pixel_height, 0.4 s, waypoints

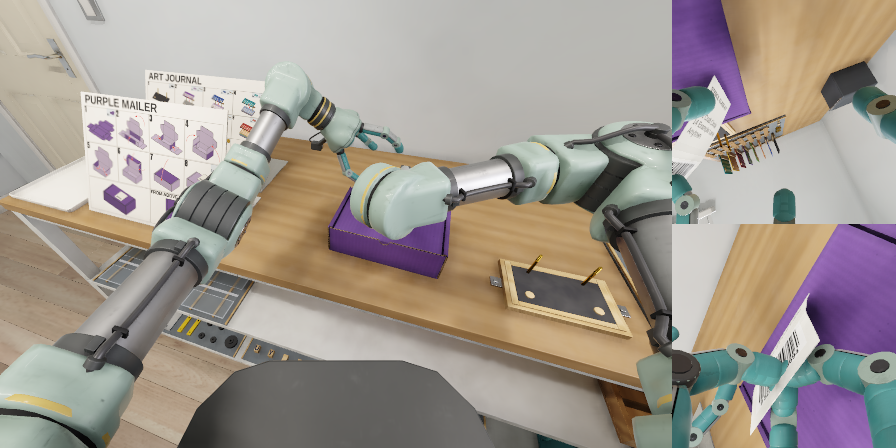R 131 335 440, 28 57 77, -20 82 -53, 0, tips 0 -10 132, 6 3 132, -5 3 132. L 96 308 555, 76 64 8, -10 -1 100, 100, tips 0 58 147, 50 -29 147, -50 -29 147. Base. Head 0 43. Camera 475, 0 68 73, 100 0 0

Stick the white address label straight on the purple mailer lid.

R390214103500500500506t500513490i481490482m518490483 L377157167500500500501t500500500i500500500m500500500 B500500500
